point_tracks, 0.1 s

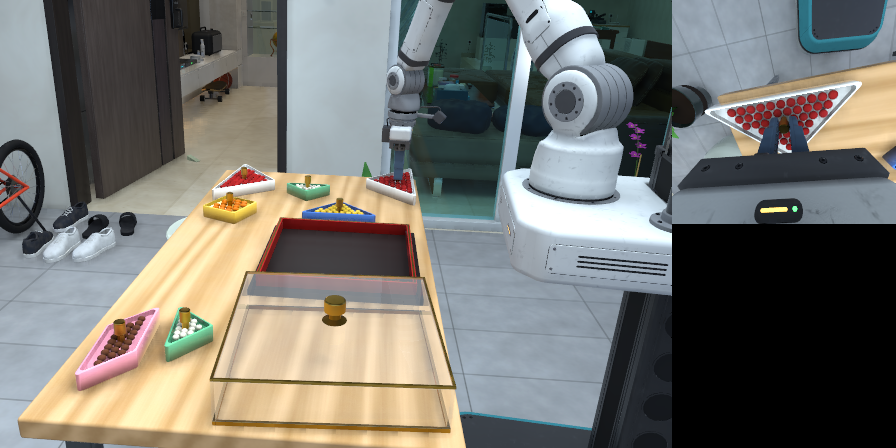R 152 -123 1469, -3 93 37, -16 36 -92, 14. Camera 460, 3 -93 -36
0: (401.0, 123.3, 1.425)
1: (398.0, 170.3, 1.485)
2: (397.0, 174.2, 1.453)

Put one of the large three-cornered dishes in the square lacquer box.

0: (401.4, 120.1, 1.416)
1: (398.1, 168.2, 1.470)
2: (397.5, 170.5, 1.451)
